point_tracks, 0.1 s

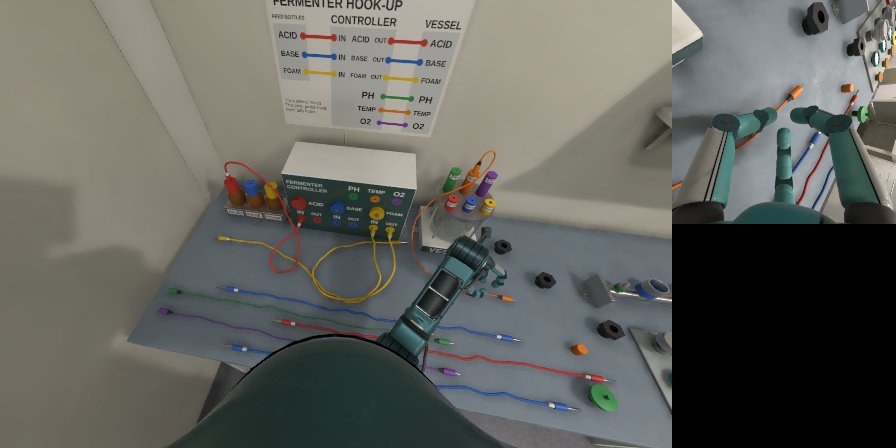R 405 163 686, 65 60 48, 13 53 -84, 20, tips 0 -18 152, 15 9 152, -16 9 152. Base. Camera 695, 0 -61 -79
0: (467.6, 259.8, 0.629)
1: (480.9, 278.1, 0.703)
2: (490.1, 288.9, 0.669)
3: (0.000, -0.018, 0.152)
4: (0.015, 0.009, 0.152)
5: (-0.016, 0.009, 0.152)
base: (0.000, 0.000, 0.000)

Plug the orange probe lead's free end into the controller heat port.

0: (467.9, 260.1, 0.630)
1: (481.0, 278.2, 0.704)
2: (490.3, 289.1, 0.670)
3: (0.000, -0.019, 0.152)
4: (0.016, 0.009, 0.152)
5: (-0.016, 0.010, 0.152)
